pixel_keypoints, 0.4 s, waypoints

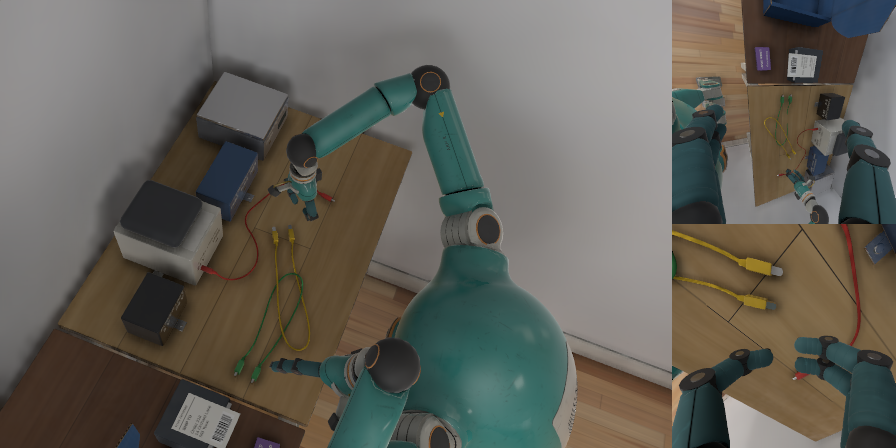R -82 -42 1576, -5 49 87, -46 -79 41, 21, tips 0 -19 129, 12 18 130, -12 18 130. L -31 266 1049, -46 33 82, -82 -51 -25, 126, tips 0 75 145, 12 -74 147, -12 -74 147. Base. Camera 2221, 11 -50 -86

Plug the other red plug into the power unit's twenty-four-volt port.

R478414523477469517478446522t500500500i500500500m500501500 L515725500443709501516770499 B500500500
